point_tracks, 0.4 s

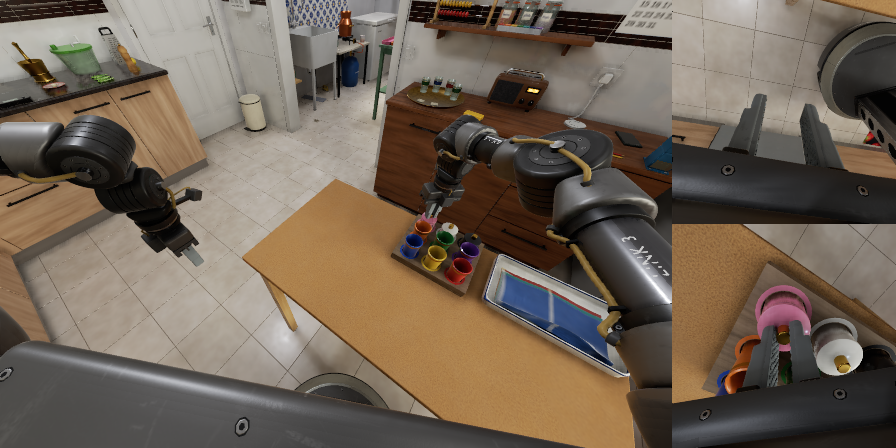R 318 -33 749, 0 65 76, 99 -11 9, 13. L -350 78 547, 0 65 76, 78 47 -41, 34. Base. Camera 632, 0 -65 -76
0: (443.4, 185.0, 0.658)
1: (425.6, 213.5, 0.747)
2: (434.8, 212.5, 0.750)
10: (163.0, 222.7, 0.456)
11: (197.6, 260.8, 0.536)
12: (186.2, 249.2, 0.558)
base: (0.000, 0.000, 0.000)

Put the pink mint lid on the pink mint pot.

0: (442.7, 186.5, 0.662)
1: (425.8, 214.6, 0.752)
2: (433.6, 213.7, 0.754)
10: (163.0, 222.7, 0.456)
11: (197.6, 260.8, 0.536)
12: (186.1, 249.3, 0.557)
